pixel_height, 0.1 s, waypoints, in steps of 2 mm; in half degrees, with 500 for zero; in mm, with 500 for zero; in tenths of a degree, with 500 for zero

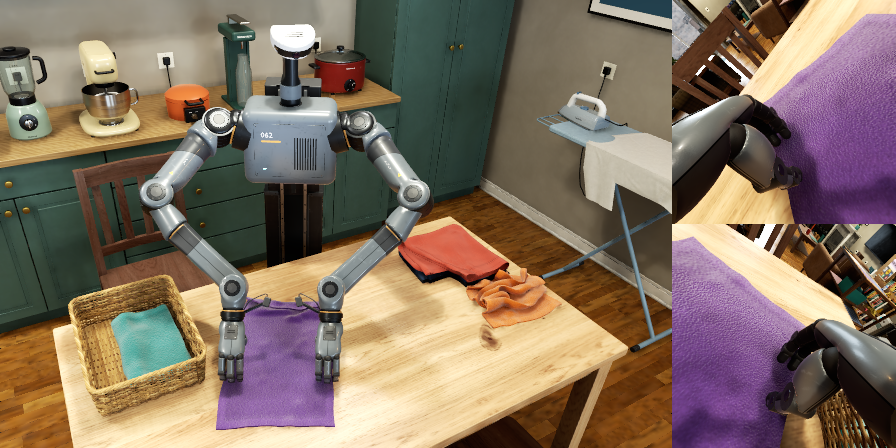R -225 1131 1072, -1 100 -1, 0 -1 -100, 42, tips 17 17 124, 26 76 125, 6 75 124, -15 76 121. L 2 1132 1079, 0 100 -1, -1 1 100, 41, tips 17 -18 124, 26 -75 124, 6 -76 125, -15 -76 121. Base. Camera 1915, 2 53 85, 100 -3 0

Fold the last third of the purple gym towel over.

R238373382500500500499t500501499i500500500r500500500 L322373383500500500501t500500500i500500500m500500500r500500500 B500500500
